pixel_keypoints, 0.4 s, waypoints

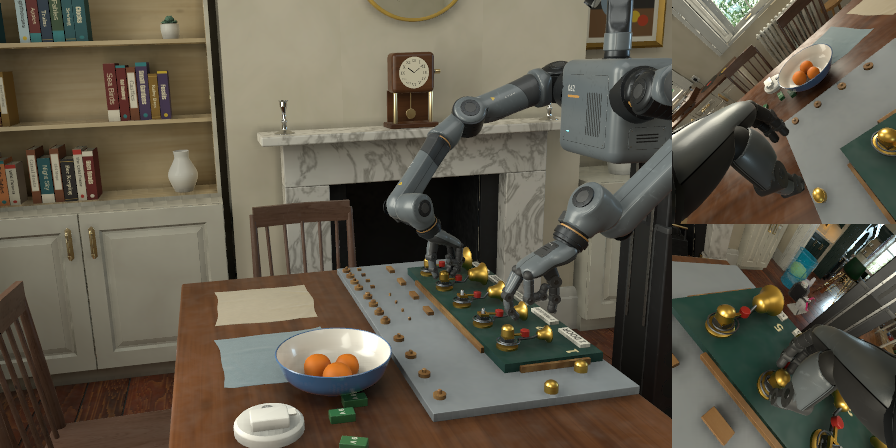R 288 129 1803, 3 97 24, 88 -14 46, 32, tips 17 23 123, 26 71 124, 6 71 124, -13 40 67. L 372 159 1271, 3 97 24, 98 -7 18, 63, tips 17 -7 124, 27 -86 125, 6 -87 125, -13 -40 67. Base. Camera 654, -3 -97 -24

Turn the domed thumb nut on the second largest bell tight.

R606506500599572501612568499t500504500i500496500m500496500r500500500 L696532500715620500673626500t500500500i500500500m500499500r500500499
